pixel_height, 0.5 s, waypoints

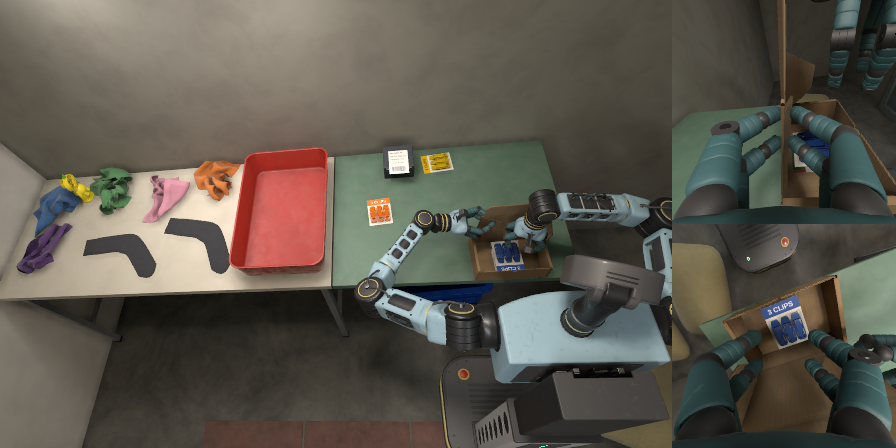R 400 1193 593, -2 100 3, -94 -3 35, 48, tips 19 -31 131, 19 33 131, -19 32 131, -19 -33 131. L 323 1222 687, 98 21 4, 2 14 -99, 6, tips 19 13 130, 19 -9 129, -19 -9 129, -19 11 129. Base. Camera 1390, -13 85 51, 99 15 0

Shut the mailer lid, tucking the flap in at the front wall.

R526226286503550503499t500499500i500498500m500499500r500501500 L488222167500500500494t500497499i500506498m500506497r500492497 B500499500
